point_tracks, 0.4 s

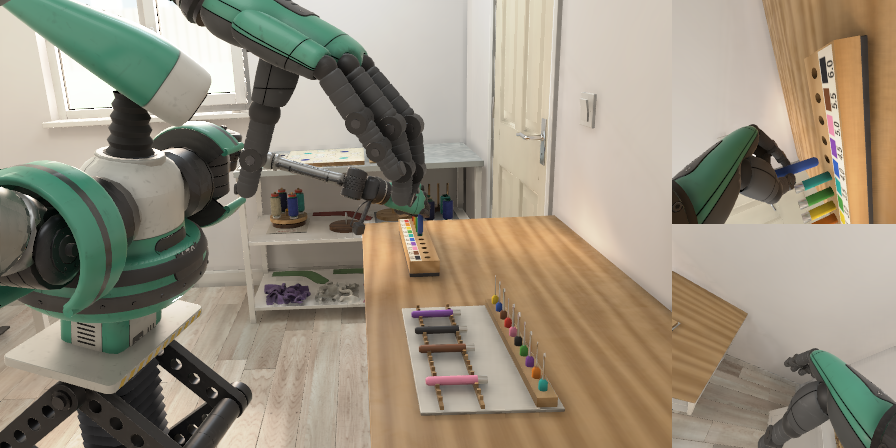R -9 -30 418, 5 96 28, 97 2 -26, 96, tips 15 -12 123, 21 106 124, 4 106 125, -13 107 122, -28 104 102. L 215 -26 1514, 42 23 88, -89 -8 45, 3, tips 15 -34 124, 16 -58 126, 6 -45 63, -10 -42 56, -22 -42 51. Base. Camera 522, -5 -96 -28
0: (311.8, -0.3, 0.385)
1: (246.7, 180.7, 0.434)
2: (404.9, 181.0, 0.403)
3: (0.015, -0.012, 0.123)
4: (0.021, 0.106, 0.124)
5: (0.004, 0.106, 0.125)
6: (-0.013, 0.107, 0.122)
7: (-0.028, 0.104, 0.102)
10: (404.3, 200.4, 1.409)
11: (415.1, 212.7, 1.519)
12: (423.5, 213.3, 1.509)
13: (0.015, -0.034, 0.124)
14: (0.016, -0.058, 0.126)
15: (0.006, -0.045, 0.063)
16: (-0.010, -0.042, 0.056)
17: (-0.022, -0.042, 0.051)
base: (0.000, 0.000, 0.000)

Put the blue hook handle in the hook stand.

0: (312.2, -0.1, 0.385)
1: (246.9, 181.0, 0.433)
2: (405.4, 181.4, 0.403)
10: (404.2, 204.6, 1.418)
11: (415.4, 216.2, 1.528)
12: (422.9, 216.8, 1.519)
13: (0.016, -0.043, 0.121)
14: (0.018, -0.048, 0.122)
16: (-0.011, -0.042, 0.056)
17: (-0.021, -0.041, 0.051)
